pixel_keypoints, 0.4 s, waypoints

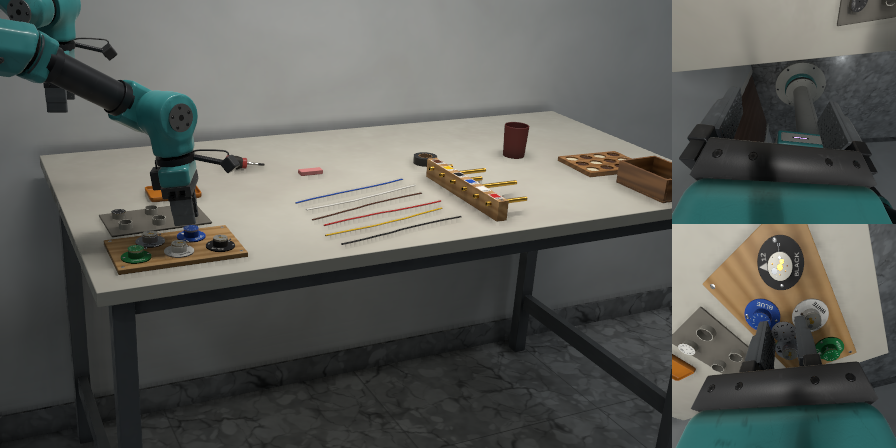R -275 -17 1628, 10 92 37, 2 37 -93, 27. L -553 -250 1786, -4 93 37, 13 38 -92, 94. Camera 674, 4 -93 -38

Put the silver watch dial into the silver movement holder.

R306387500318474500317486504 L222224500
